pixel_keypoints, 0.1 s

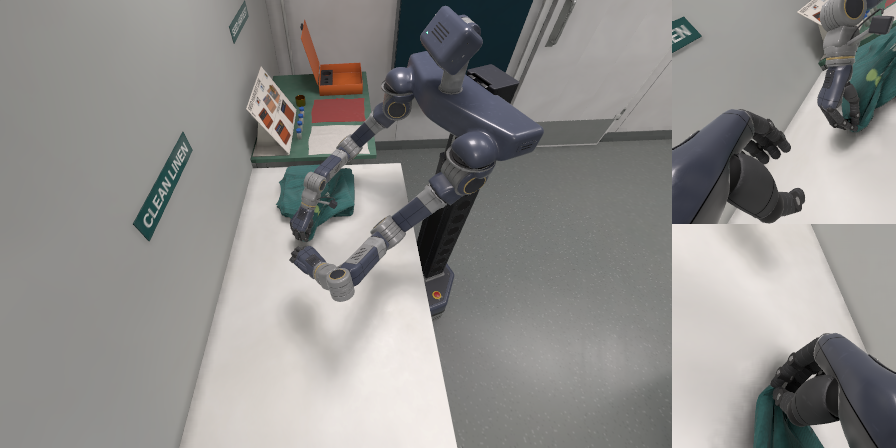R -121 53 1249, 4 62 78, -55 67 -50, 0, tips 16 46 122, 23 56 126, 4 54 125, -13 52 122, -28 54 110. L -92 128 1010, -23 32 92, 60 79 -12, 44, tips 15 -18 124, 21 -76 125, 4 -76 125, -13 -77 122, -28 -79 109. Base. Camera 1030, -5 -62 -78

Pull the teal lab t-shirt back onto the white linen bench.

R466490500472513502467522497t499487503i498503500m500505500r500508500l500505499 L477544500476565501467546499i500500500m500500500r500500500l500499500
